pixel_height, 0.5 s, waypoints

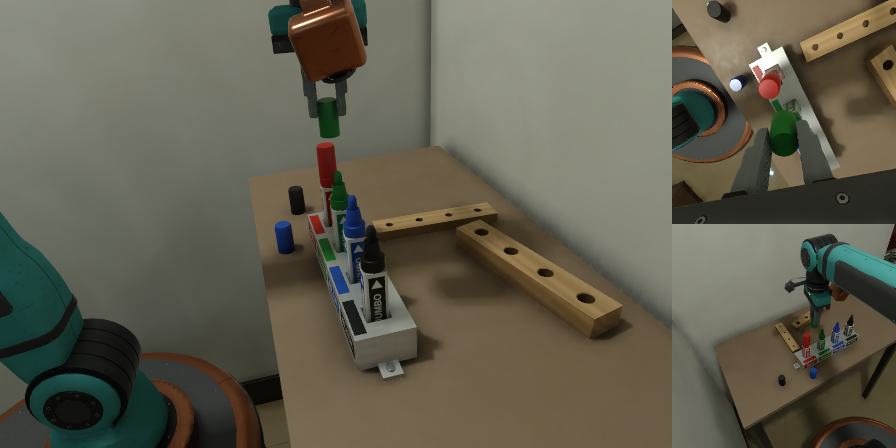R -27 169 606, 0 100 1, 100 0 -3, 25. Camera 402, -4 49 87, 100 9 0

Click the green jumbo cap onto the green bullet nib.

R334137205499500500475
